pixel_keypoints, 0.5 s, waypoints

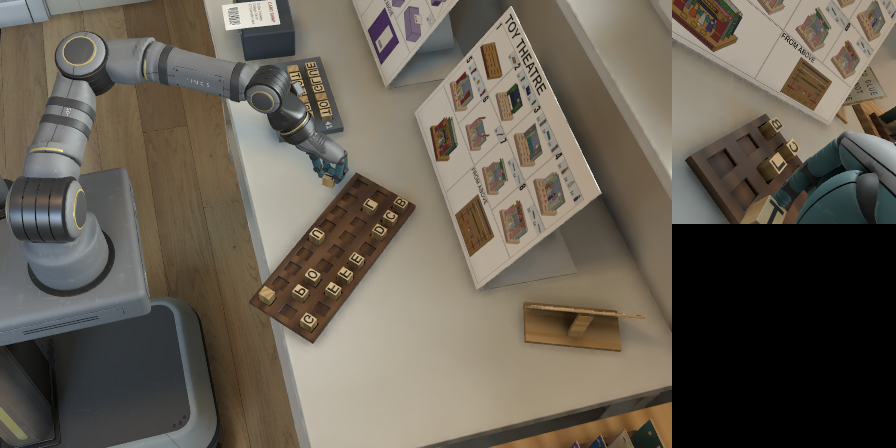R -12 -89 1471, 0 58 82, 90 35 -25, 9, tips 13 24 104, 13 54 105, 5 37 55. Base. Camera 1255, 3 -54 -84

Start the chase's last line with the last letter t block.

R462294540465367531474367535t501510497i502490497m500500498 B500500500
